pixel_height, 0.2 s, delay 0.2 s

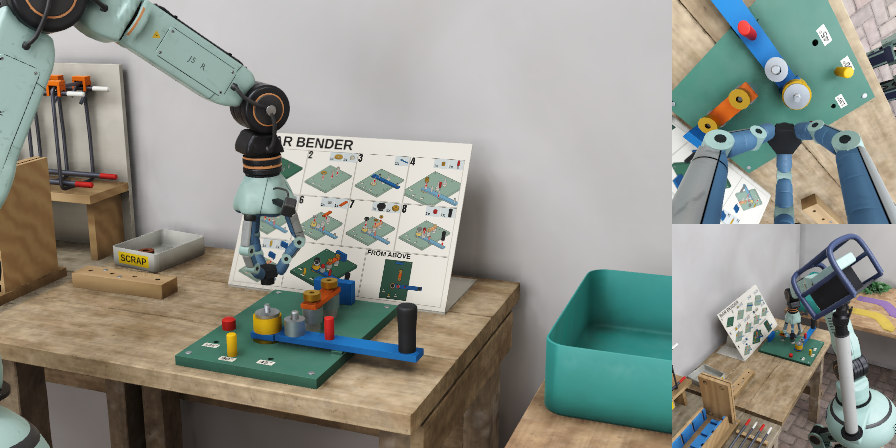R -117 465 1463, 1 100 0, -100 1 3, 26, tips 0 -19 145, 17 11 146, -20 12 146. Base. Camera 570, -1 26 96, 100 2 0

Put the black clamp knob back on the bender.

R265280094499488501485t500519490i476486484m525485485 B500500500
